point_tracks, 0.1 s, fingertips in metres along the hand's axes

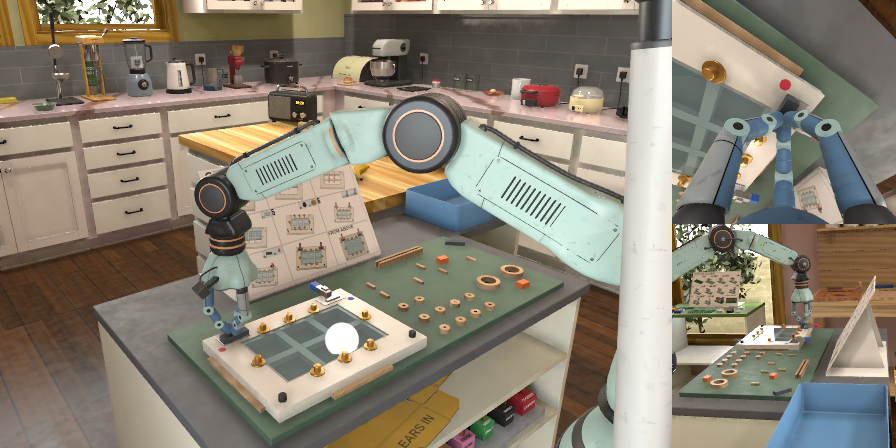R -185 182 997, -1 93 36, -65 -28 71, 0, tips 0 -9 146, 7 3 146, -6 3 146. Base. Camera 586, 0 -94 -35
0: (228.2, 263.9, 0.954)
1: (235.1, 326.9, 0.990)
2: (229.4, 322.4, 1.004)
3 thumb: (0.000, -0.009, 0.146)
4 index: (0.007, 0.003, 0.146)
5 middle: (-0.006, 0.003, 0.146)
base: (0.000, 0.000, 0.000)

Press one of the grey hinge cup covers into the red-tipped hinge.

0: (227.5, 256.7, 0.950)
1: (236.4, 321.6, 0.981)
2: (227.2, 314.6, 1.003)
3 thumb: (0.000, -0.014, 0.146)
4 index: (0.013, 0.007, 0.147)
5 middle: (-0.012, 0.007, 0.147)
